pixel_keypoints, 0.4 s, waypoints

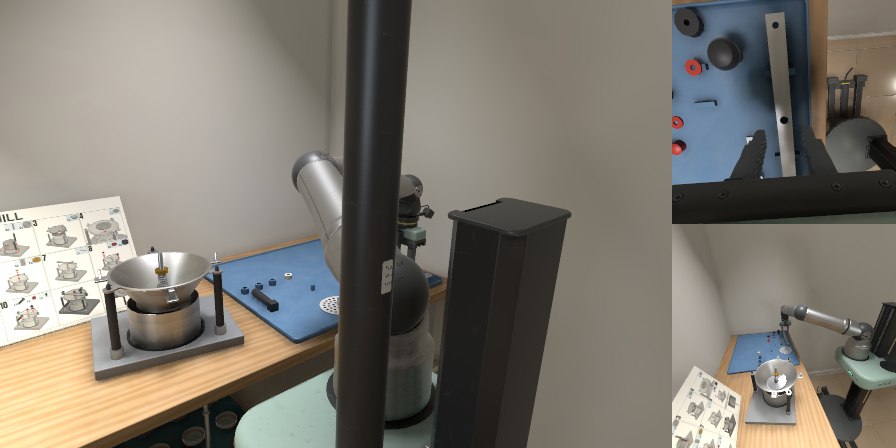R 189 119 1285, -2 96 29, 65 24 -72, 39. Base. Camera 567, 2 -96 -29

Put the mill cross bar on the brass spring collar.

R567528512 B500500500
